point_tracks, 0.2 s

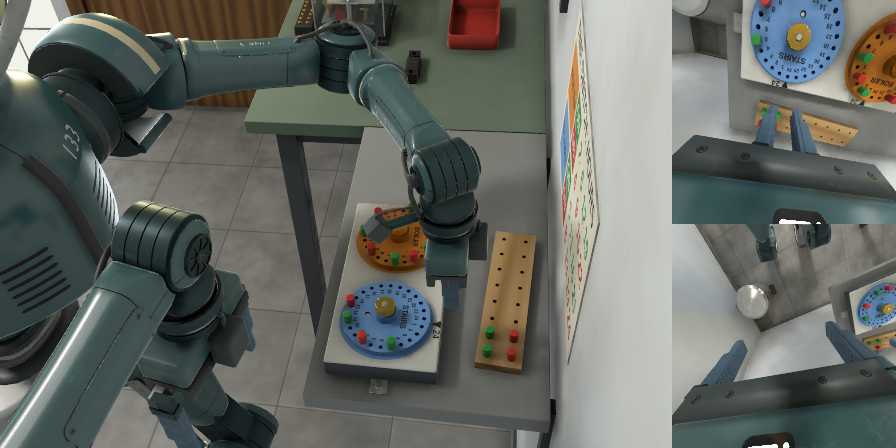R -116 160 749, 9 69 72, 36 -70 62, 110. L 150 85 987, 14 69 71, 17 -72 67, 20. Base. Camera 885, -9 -69 -72
0: (187.5, 312.9, 0.663)
1: (184.1, 445.9, 0.709)
2: (244.8, 335.0, 0.789)
10: (447.6, 225.0, 0.902)
11: (452.5, 277.6, 1.000)
12: (450.2, 301.8, 0.973)
base: (0.000, 0.000, 0.000)

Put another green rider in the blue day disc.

0: (187.3, 313.2, 0.663)
1: (183.8, 446.2, 0.708)
2: (244.6, 335.2, 0.789)
10: (476.3, 241.7, 0.910)
11: (479.3, 292.0, 1.009)
12: (477.7, 316.4, 0.982)
